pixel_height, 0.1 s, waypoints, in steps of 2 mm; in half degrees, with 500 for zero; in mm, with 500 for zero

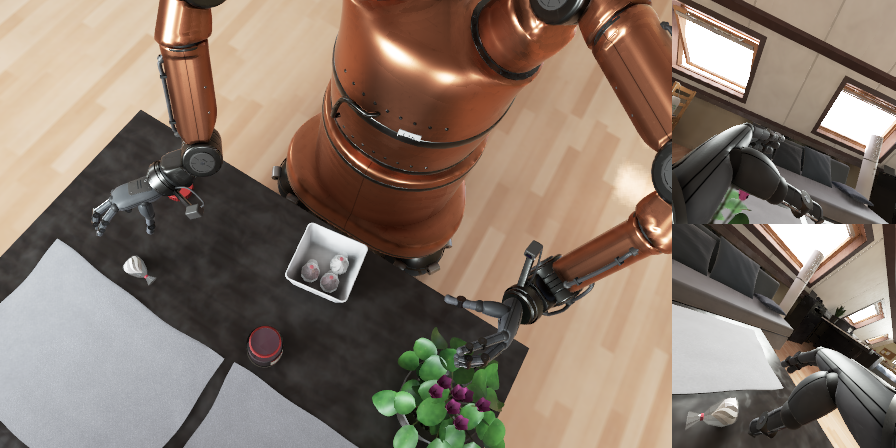R -261 1021 413, -22 91 -36, -94 -29 -15, 75, tips 13 -3 105, 20 84 106, 5 85 105, -8 33 55. L 283 832 205, -100 4 0, 2 40 92, 81, tips 13 10 103, 18 -89 104, 3 -89 105, -11 -90 102. Camera 1597, 11 91 39, 99 -12 0

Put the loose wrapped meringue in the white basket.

R130235285520485510492t500503500i500494500m500493500r500500499
